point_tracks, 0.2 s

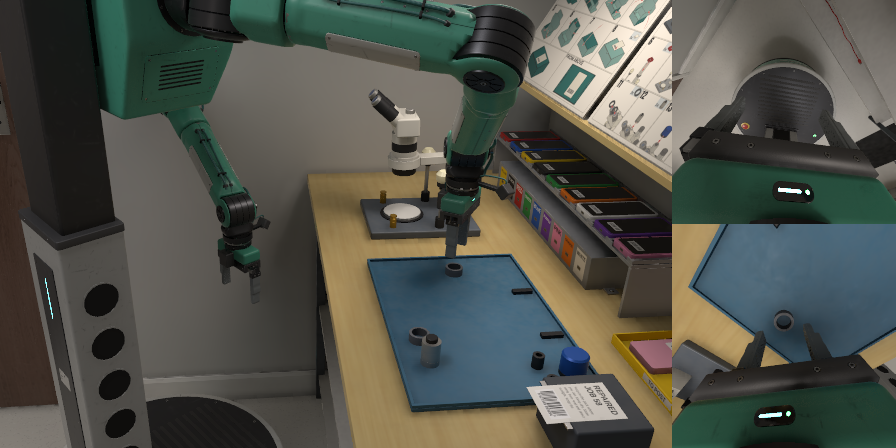R 247 44 1363, -2 91 42, -48 36 -80, 56. L -233 157 1624, -2 90 43, 68 33 -66, 110. Base. Camera 1494, 2 -90 -43
0: (461.2, 189.9, 1.312)
1: (461.7, 237.3, 1.393)
2: (449.0, 251.7, 1.332)
10: (237.2, 243.4, 1.572)
11: (255.3, 297.8, 1.581)
12: (224.2, 277.0, 1.666)
base: (0.000, 0.000, 0.000)

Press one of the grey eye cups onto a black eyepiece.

0: (461.0, 197.9, 1.319)
1: (461.3, 244.6, 1.400)
2: (448.7, 259.3, 1.339)
10: (237.0, 243.4, 1.572)
11: (255.2, 297.9, 1.581)
12: (224.0, 277.1, 1.666)
